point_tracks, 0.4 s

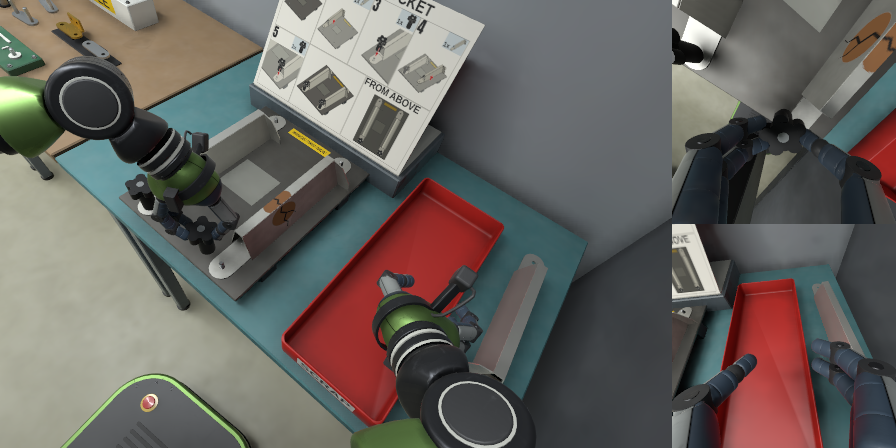R 127 101 482, 38 -7 92, 78 57 -27, 59, tips 0 -39 145, 12 38 146, -12 38 146. L -207 9 555, -12 56 82, 98 19 2, 31, tips 0 24 145, 12 -27 147, -12 -22 146. Base. Camera 568, 12 -56 -82
0: (414.1, 330.0, 0.371)
1: (405.5, 280.5, 0.492)
2: (456.0, 317.7, 0.471)
3: (0.000, -0.039, 0.145)
4: (0.012, 0.038, 0.146)
5: (-0.012, 0.038, 0.146)
10: (183.1, 176.5, 0.457)
11: (216.8, 231.8, 0.556)
12: (183.8, 225.4, 0.555)
13: (0.000, 0.024, 0.145)
14: (0.012, -0.027, 0.147)
15: (-0.012, -0.022, 0.146)
base: (0.000, 0.000, 0.000)

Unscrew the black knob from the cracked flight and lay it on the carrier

0: (413.9, 329.7, 0.371)
1: (405.3, 280.3, 0.493)
2: (455.9, 317.6, 0.471)
10: (163.1, 161.2, 0.489)
11: (190.5, 219.2, 0.583)
12: (175.2, 206.9, 0.592)
13: (0.000, 0.016, 0.142)
14: (0.012, -0.017, 0.144)
15: (-0.012, -0.018, 0.145)
